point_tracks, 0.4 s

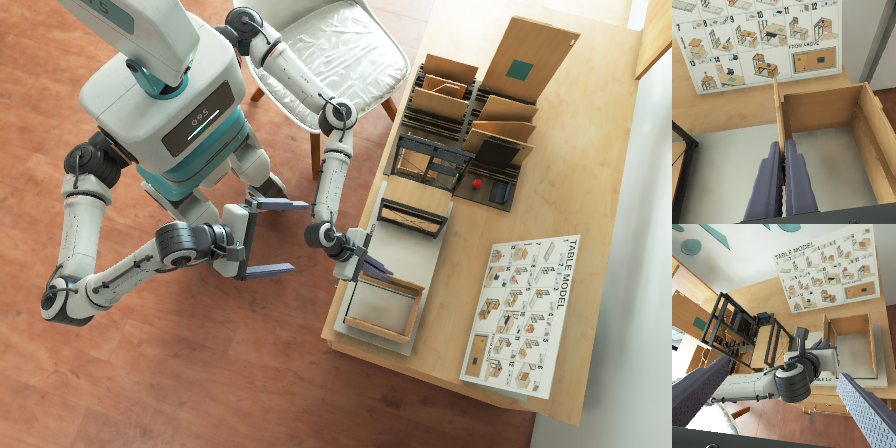R -87 28 1024, 72 -2 70, -24 93 27, 128. L 136 140 1327, 67 44 60, -32 90 -29, 5. Base. Camera 1482, -1 -31 -95
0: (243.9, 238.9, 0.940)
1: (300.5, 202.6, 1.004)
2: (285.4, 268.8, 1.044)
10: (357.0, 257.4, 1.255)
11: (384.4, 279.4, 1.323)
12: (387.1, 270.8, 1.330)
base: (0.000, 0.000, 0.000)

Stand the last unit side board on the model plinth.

0: (243.8, 238.8, 0.940)
1: (300.4, 202.5, 1.004)
2: (285.3, 268.7, 1.044)
10: (356.0, 259.5, 1.262)
11: (383.6, 280.4, 1.331)
12: (385.8, 273.5, 1.337)
